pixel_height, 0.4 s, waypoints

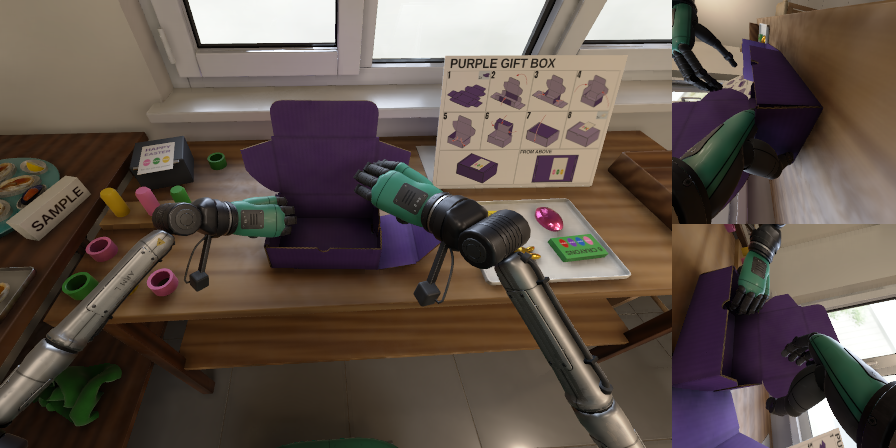R 88 366 382, -1 67 74, -86 -38 33, 70, tips 15 5 124, 21 89 125, 4 89 125, -12 89 122, -27 89 109. L -121 477 413, 7 74 67, -100 7 4, 3, tips 15 -38 123, 22 -56 124, 5 -56 125, -12 -57 121, -28 -58 110. Base. Head -3 40. Camera 502, 1 75 66, 100 -1 0

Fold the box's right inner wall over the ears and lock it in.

R405198151484515530500t500501500i500501500m500500500r500500500l500500500 L278228013501500500497t505465481i498516493m500511494r501505498l501504499 B500500500
